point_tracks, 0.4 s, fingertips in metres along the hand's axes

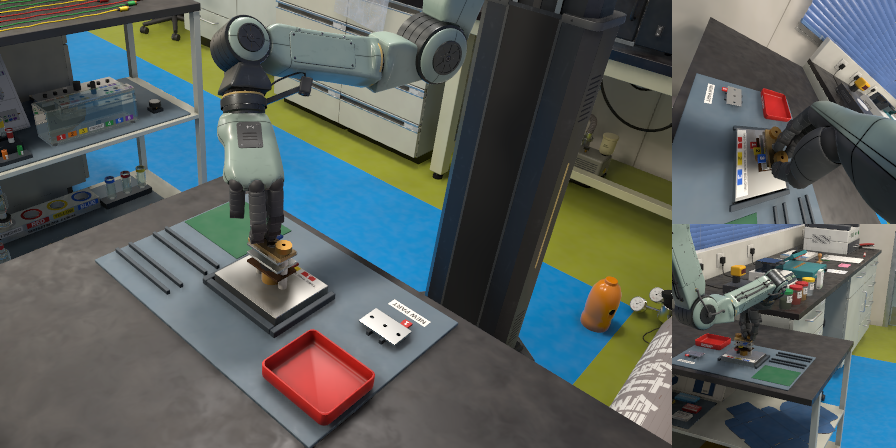R -110 2 928, -8 83 55, 21 56 -80, 15, tips 19 37 148, 31 71 150, 8 73 150, -13 51 67. Base. Camera 641, 8 -83 -56
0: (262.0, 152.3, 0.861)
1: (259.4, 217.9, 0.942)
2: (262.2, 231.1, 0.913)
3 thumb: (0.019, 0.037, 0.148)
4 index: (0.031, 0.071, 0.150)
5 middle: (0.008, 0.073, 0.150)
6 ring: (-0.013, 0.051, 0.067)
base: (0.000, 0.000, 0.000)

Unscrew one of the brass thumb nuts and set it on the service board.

0: (261.4, 150.8, 0.859)
1: (255.6, 220.2, 0.931)
2: (266.0, 225.7, 0.921)
3 thumb: (0.021, 0.049, 0.145)
4 index: (0.030, 0.064, 0.148)
5 middle: (0.008, 0.067, 0.147)
